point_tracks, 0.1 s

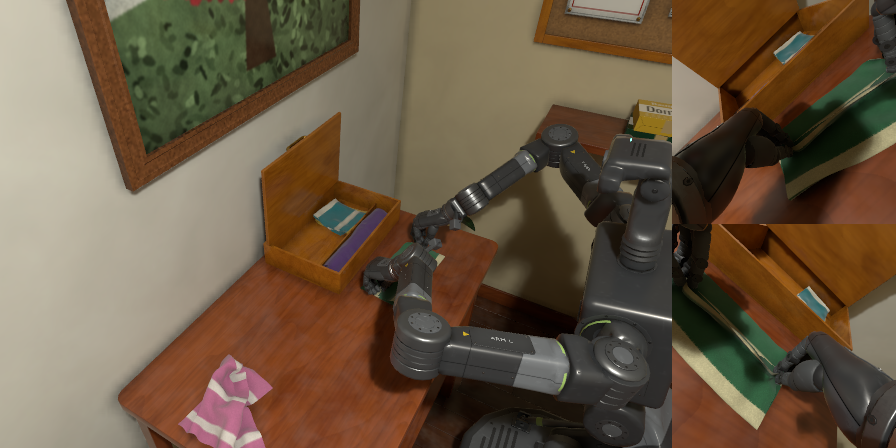R 256 64 1472, -6 79 61, -92 -29 28, 0, tips 13 40 126, 23 51 126, 3 51 127, -13 51 122, -29 53 110. L 127 171 1337, 0 72 70, 70 49 -51, 0, tips 15 -45 125, 22 -56 127, 3 -52 126, -13 -51 122, -29 -52 110. Camera 982, 0 -78 -62
0: (427.5, 212.4, 1.398)
1: (423.7, 245.4, 1.469)
2: (417.3, 243.4, 1.475)
3: (0.013, 0.040, 0.126)
4: (0.023, 0.051, 0.126)
5: (0.003, 0.051, 0.127)
6: (-0.013, 0.051, 0.122)
7: (-0.029, 0.053, 0.110)
10: (384.5, 256.0, 1.254)
11: (384.4, 287.7, 1.332)
12: (378.8, 283.6, 1.342)
13: (0.015, -0.045, 0.125)
14: (0.022, -0.056, 0.127)
15: (0.003, -0.052, 0.126)
16: (-0.013, -0.051, 0.122)
17: (-0.029, -0.052, 0.110)

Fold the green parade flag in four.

0: (426.1, 212.2, 1.401)
1: (428.7, 247.2, 1.466)
2: (409.7, 241.3, 1.482)
3: (0.016, 0.017, 0.125)
4: (0.022, 0.077, 0.126)
5: (0.003, 0.078, 0.126)
6: (-0.014, 0.076, 0.122)
7: (-0.028, 0.080, 0.109)
10: (383.4, 255.7, 1.256)
11: (387.9, 290.8, 1.326)
12: (373.3, 279.9, 1.353)
13: (0.015, -0.020, 0.124)
14: (0.021, -0.074, 0.126)
15: (0.004, -0.072, 0.126)
16: (-0.013, -0.073, 0.122)
17: (-0.028, -0.076, 0.110)
